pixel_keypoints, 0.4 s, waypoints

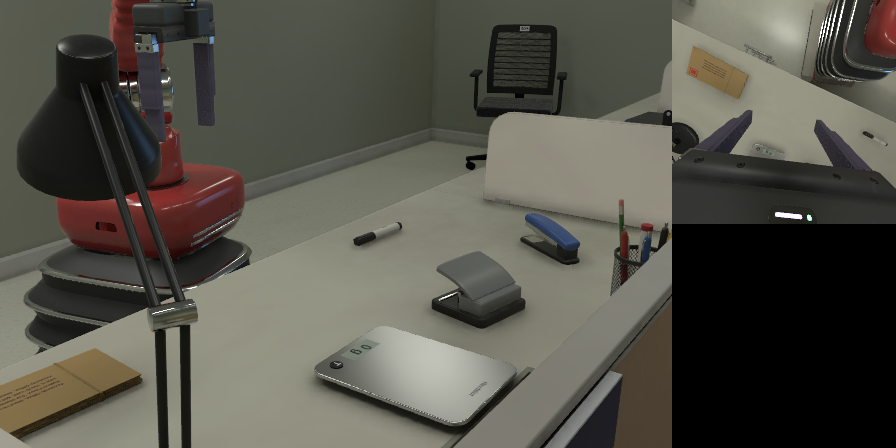R -217 -141 1076, 1 95 31, 38 -29 88, 116. Camera 502, -1 -95 -31

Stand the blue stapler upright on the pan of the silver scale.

R439258585430385602463371551
